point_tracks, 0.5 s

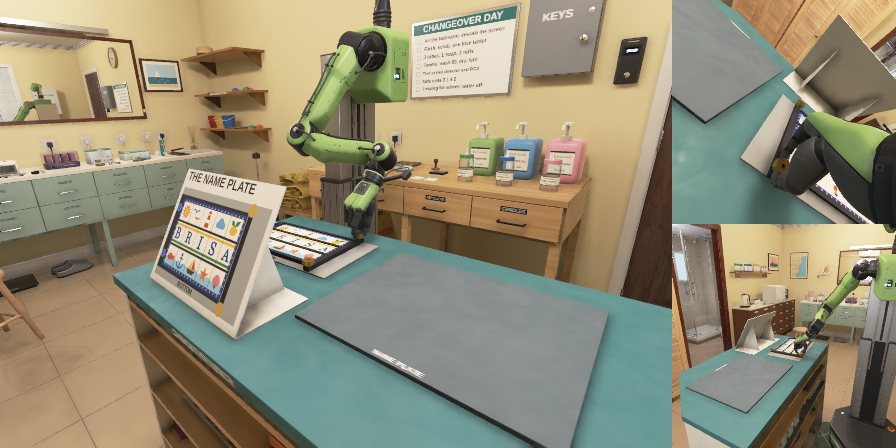R 66 24 964, -4 92 39, -64 27 -72, 11, tips 17 29 124, 16 66 125, 7 44 65, -10 42 58. Base. Camera 367, -3 -95 -32
0: (362.1, 189.9, 0.917)
1: (362.2, 230.1, 0.975)
2: (355.5, 233.4, 0.952)
3: (0.017, 0.029, 0.124)
4: (0.016, 0.066, 0.125)
5: (0.007, 0.044, 0.065)
6: (-0.010, 0.042, 0.058)
base: (0.000, 0.000, 0.000)

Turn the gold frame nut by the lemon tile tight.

0: (361.6, 190.4, 0.914)
1: (361.2, 231.0, 0.970)
2: (355.0, 232.2, 0.961)
3: (0.015, 0.039, 0.121)
4: (0.017, 0.053, 0.122)
5: (0.007, 0.044, 0.064)
6: (-0.010, 0.043, 0.057)
